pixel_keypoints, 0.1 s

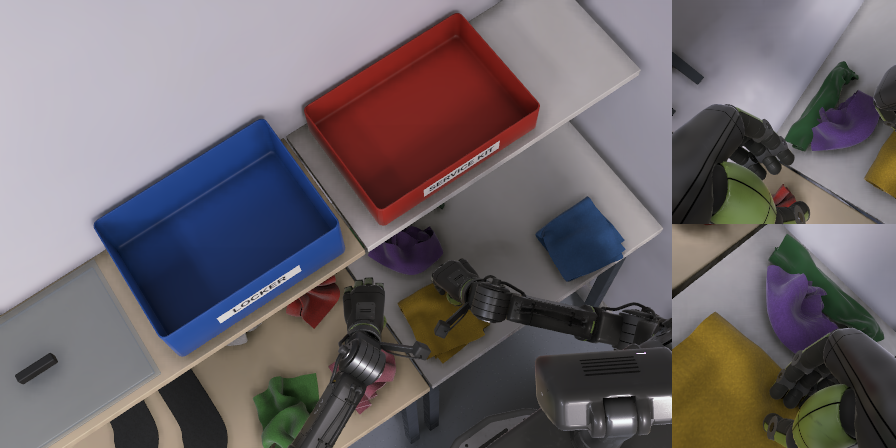R 235 147 1979, 9 36 93, -58 -74 35, 12, tips 15 33 124, 21 61 125, 4 60 125, -12 62 122, -28 64 109. L 77 163 1821, 9 16 98, 0 99 -16, 34, tips 15 -22 124, 21 -71 125, 4 -71 125, -12 -72 121, -28 -74 109. Base. Camera 1932, -10 -37 -92

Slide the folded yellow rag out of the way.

R610577501t500500500i500500500m500500500r500500500l500500500 L535617500539643500539606500t500500500m500500500r500501500l500500500 B500500500
